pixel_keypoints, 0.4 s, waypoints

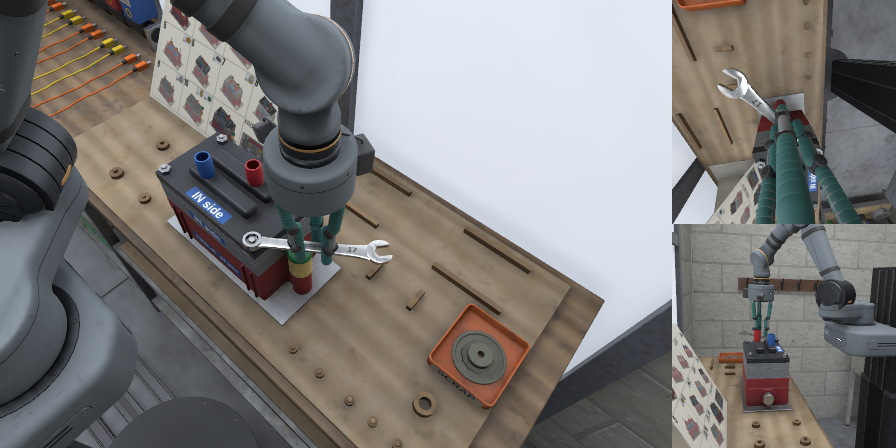R -30 34 619, -2 58 81, -11 81 -58, 27. Base. Camera 1560, 2 -59 -81

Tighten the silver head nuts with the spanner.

R469476474476546466469564491 B500500500
